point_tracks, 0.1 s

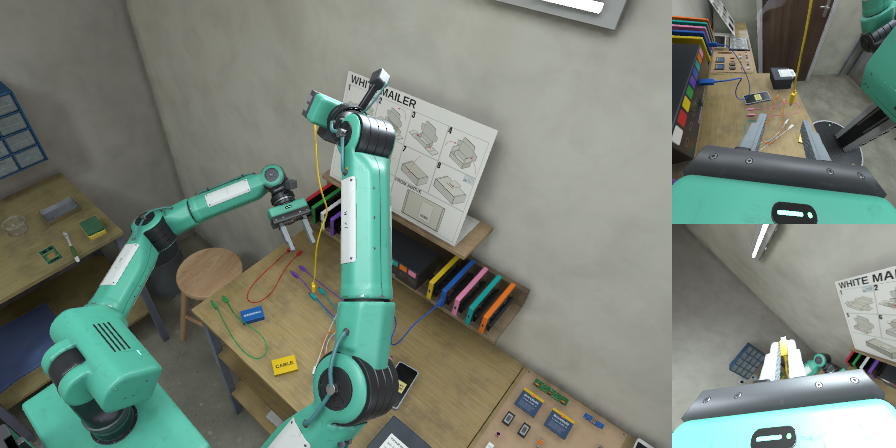R -34 -237 891, -39 -50 77, 82 20 54, 11. L -95 55 1290, 40 88 -25, -90 32 -31, 51. Base. Camera 1256, -1 -72 -69
0: (342.3, 119.9, 0.798)
1: (310.3, 96.7, 0.883)
2: (323.9, 102.4, 0.900)
10: (284.8, 205.0, 1.319)
11: (289.1, 246.9, 1.279)
12: (312.5, 238.5, 1.301)
base: (0.000, 0.000, 0.000)

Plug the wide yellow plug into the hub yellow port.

0: (342.3, 119.9, 0.798)
1: (312.7, 97.8, 0.886)
2: (321.5, 101.4, 0.897)
